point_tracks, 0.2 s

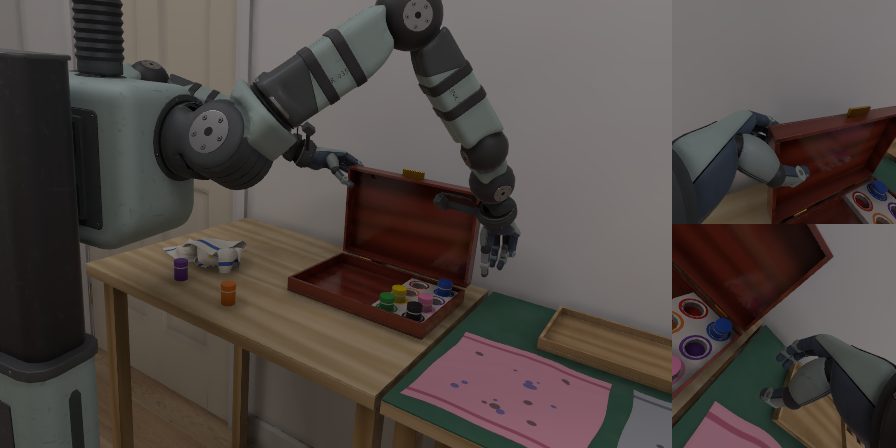R 284 78 978, -7 95 30, 61 -20 76, 40, tips 12 13 105, 20 65 106, 5 65 105, -8 34 55. L 47 -99 1198, 68 71 -19, -57 34 -75, 47, tips 13 -10 104, 18 -69 105, 3 -69 105, -10 -69 102. Base. Camera 470, 8 -95 -30
0: (500.5, 202.3, 0.941)
1: (483.3, 269.7, 0.955)
2: (496.2, 261.2, 1.000)
3: (0.012, 0.013, 0.105)
4: (0.020, 0.065, 0.106)
5: (0.005, 0.065, 0.105)
6: (-0.008, 0.034, 0.055)
10: (320.1, 142.4, 1.221)
11: (348.0, 183.0, 1.173)
12: (363.9, 174.7, 1.223)
13: (0.013, -0.010, 0.104)
14: (0.018, -0.069, 0.105)
15: (0.003, -0.069, 0.105)
16: (-0.010, -0.069, 0.102)
base: (0.000, 0.000, 0.000)

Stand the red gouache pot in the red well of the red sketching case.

0: (500.7, 202.3, 0.941)
1: (483.5, 269.8, 0.955)
2: (496.4, 261.3, 1.000)
6: (-0.008, 0.034, 0.056)
10: (309.2, 145.9, 1.189)
11: (339.8, 188.1, 1.150)
12: (356.2, 176.2, 1.195)
